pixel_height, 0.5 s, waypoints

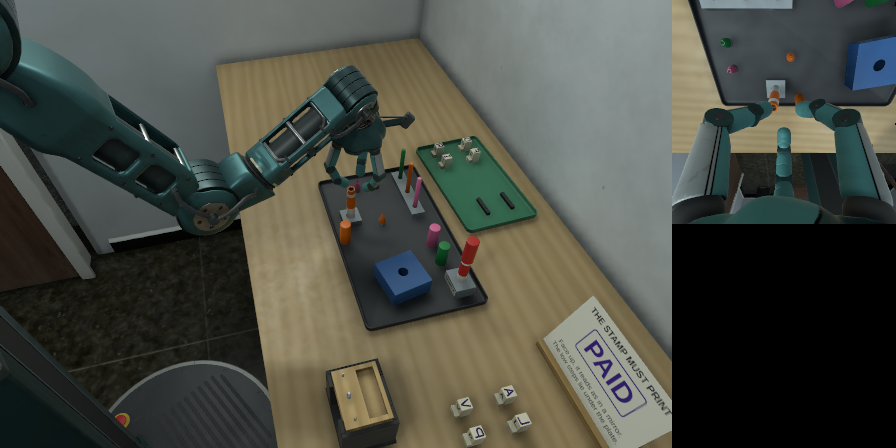R 36 615 667, 0 100 0, -27 0 -96, 33, tips 0 -25 152, 21 12 152, -21 12 152. Base. Camera 757, -1 75 67, 100 1 0

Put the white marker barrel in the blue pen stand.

R351180122500502500501t500500500i500500500m500500500 B500500500
